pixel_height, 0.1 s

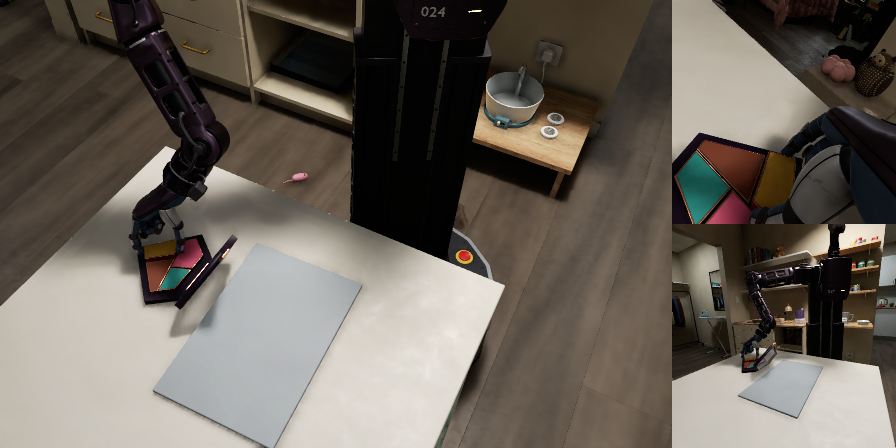R -293 823 630, 3 93 -37, -100 1 -5, 34, tips 13 8 105, 12 71 105, 5 38 55, -8 34 49, -18 34 45. Base. Camera 855, 0 77 64, 100 0 0

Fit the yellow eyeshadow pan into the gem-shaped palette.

R158248029500500491485t500507500i500494500m500500500r500500501l500500500 B500500500
